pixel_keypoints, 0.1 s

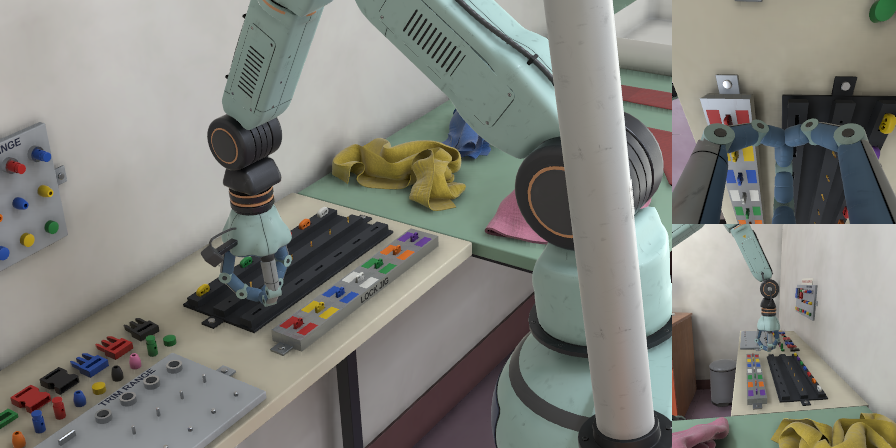R -102 107 1579, 7 88 47, -40 -41 82, 0, tips 0 -6 132, 6 4 133, -6 3 132. Base. Camera 855, -7 -88 -46

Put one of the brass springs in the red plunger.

R441511486452631485446619487t500506496i491494493m507496494 B500500500
